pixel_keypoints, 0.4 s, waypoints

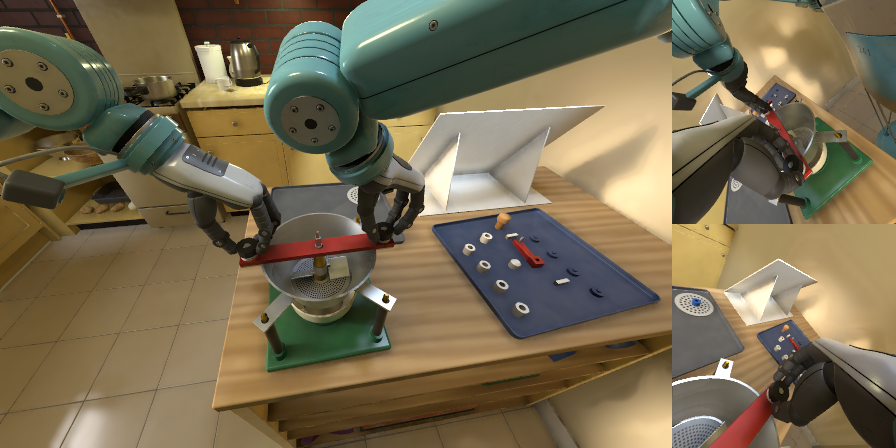R 71 5 355, 0 74 67, 90 -29 32, 24, tips 7 26 123, 25 65 125, 7 67 125. L -123 25 330, 0 73 68, -99 10 -10, 20, tips 20 -27 124, 24 -64 126, 5 -60 124. Base. Camera 1300, 0 -74 -67

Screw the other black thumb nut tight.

R561391495540520469553490521t503497501i500505500m500502500 L382411492401529496420526491t489482494i498515495m501503498 B500500500
